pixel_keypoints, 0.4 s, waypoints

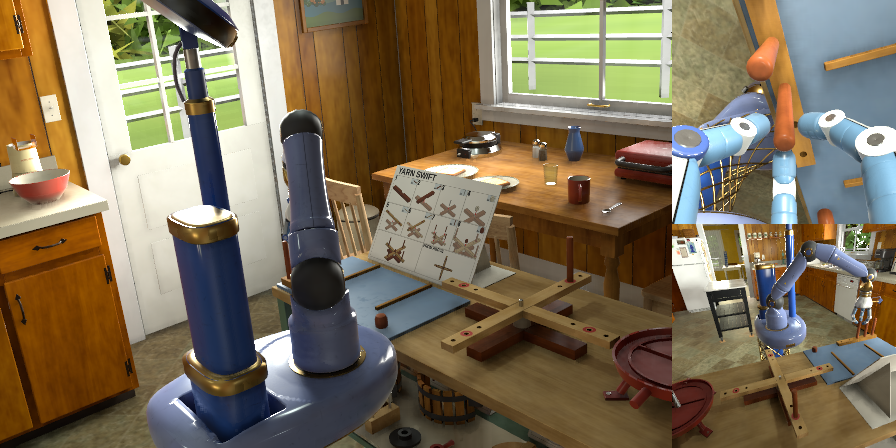R -80 70 1962, 10 95 31, 98 -5 -17, 24, tips 0 -20 147, 18 10 147, -17 10 147. Base. Camera 1617, -11 -94 -31

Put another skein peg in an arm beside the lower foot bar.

R465479501467543500474542503t500508500i492496500m508495500 B500500500
